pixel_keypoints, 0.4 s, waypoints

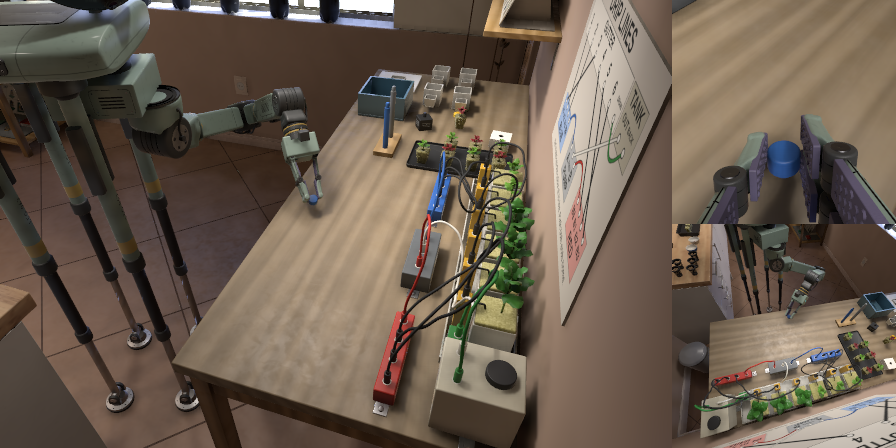R -60 -78 1160, 26 96 -13, -94 22 -24, 22. Base. Camera 724, -1 -78 -63

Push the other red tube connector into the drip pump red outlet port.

R461399546480452513467456515 B500500500
